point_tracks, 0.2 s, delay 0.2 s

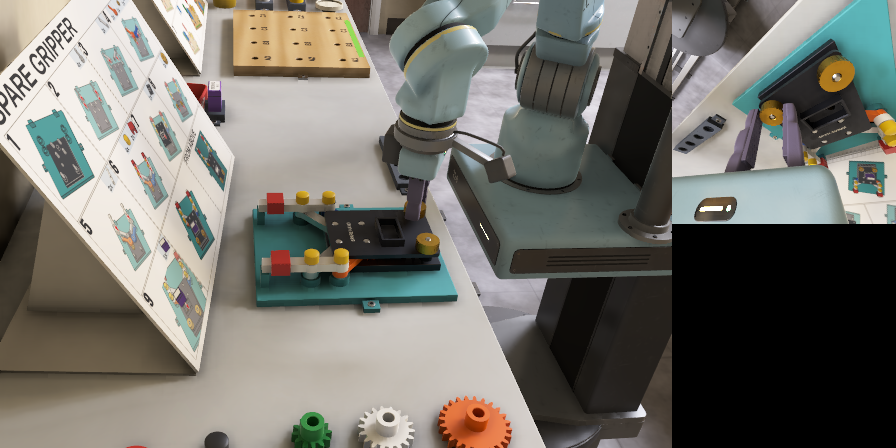R 93 -19 827, -7 83 56, -32 51 -80, 25. Camera 1337, 7 -83 -55
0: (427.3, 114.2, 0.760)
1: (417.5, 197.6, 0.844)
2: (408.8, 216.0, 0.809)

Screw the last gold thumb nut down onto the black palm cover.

0: (418.7, 110.8, 0.766)
1: (418.7, 200.9, 0.838)
2: (392.6, 205.1, 0.826)
